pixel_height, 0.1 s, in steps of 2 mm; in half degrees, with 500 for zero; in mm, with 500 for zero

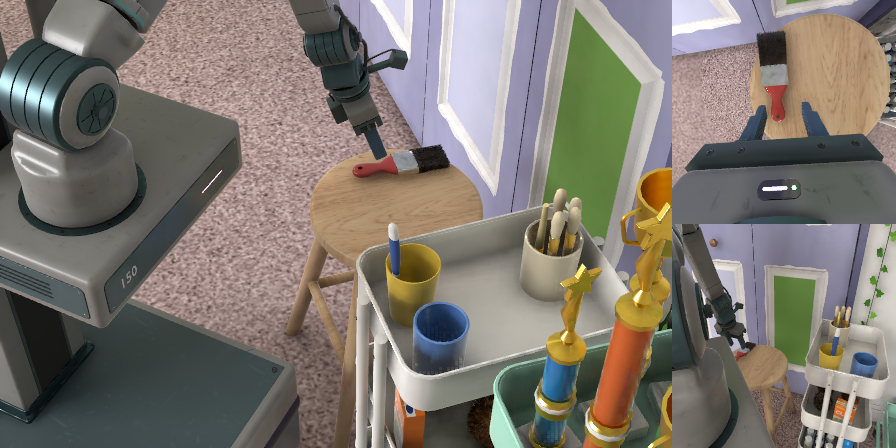R 52 1189 1403, 31 95 7, 25 -1 -97, 50. Camera 1723, -1 70 71, 100 1 0

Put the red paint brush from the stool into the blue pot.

R372148253503501491500
